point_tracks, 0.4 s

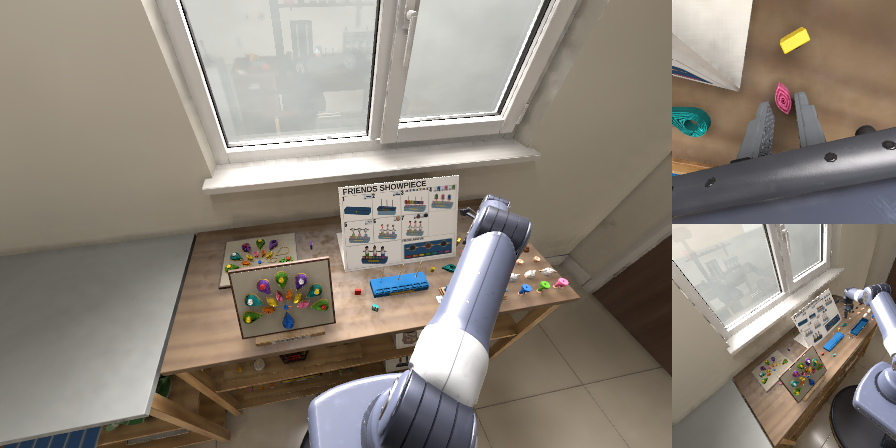R 492 106 973, 0 71 71, 74 -47 47, 24. Base. Camera 785, 0 -71 -71
0: (480.3, 229.2, 0.888)
1: (464.6, 254.7, 0.963)
2: (470.6, 248.5, 0.983)
base: (0.000, 0.000, 0.000)

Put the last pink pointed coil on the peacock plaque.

0: (479.8, 229.8, 0.891)
1: (464.2, 255.1, 0.966)
2: (470.2, 248.9, 0.986)
